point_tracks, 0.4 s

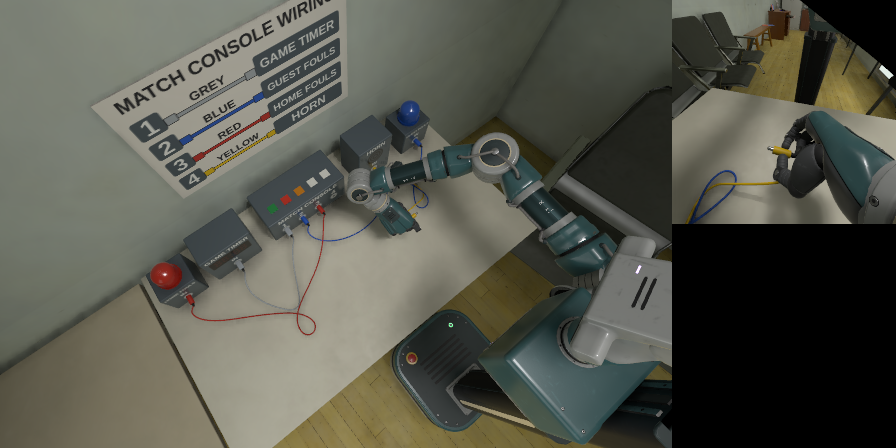R 224 -14 1027, 50 7 87, 51 78 -35, 1, tips 18 34 106, 19 56 108, 7 45 63, -10 43 56, -22 41 51. Base. Camera 1042, -4 -38 -92
0: (396.7, 215.0, 0.923)
1: (408.4, 215.7, 1.030)
2: (412.6, 221.2, 1.023)
3: (0.018, 0.034, 0.106)
4: (0.019, 0.056, 0.108)
5: (0.007, 0.045, 0.063)
6: (-0.010, 0.043, 0.056)
7: (-0.022, 0.041, 0.051)
base: (0.000, 0.000, 0.000)

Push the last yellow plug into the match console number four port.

0: (386.6, 222.5, 0.918)
1: (390.1, 217.8, 1.034)
2: (396.2, 220.8, 1.029)
3: (0.018, 0.038, 0.104)
4: (0.020, 0.052, 0.106)
6: (-0.011, 0.043, 0.056)
7: (-0.021, 0.041, 0.052)
